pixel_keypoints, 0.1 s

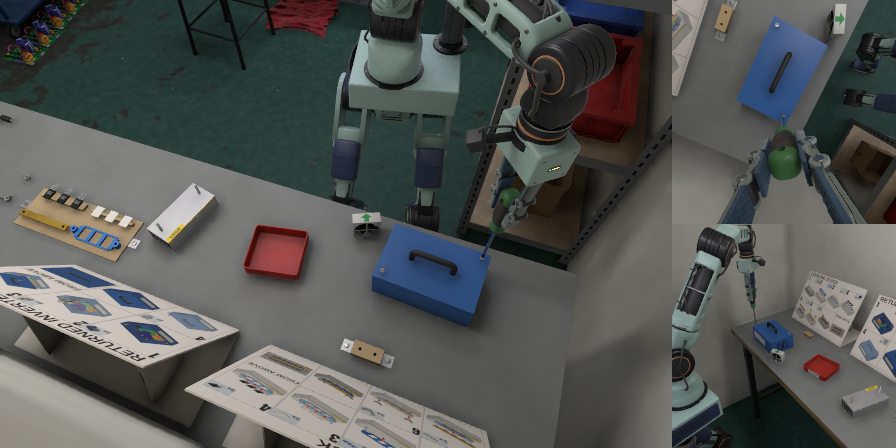R 276 -28 740, 6 54 84, -31 -79 53, 30. Base. Camera 875, -5 -53 -84

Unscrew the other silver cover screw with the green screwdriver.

R690401498668481509668467487 B500500500
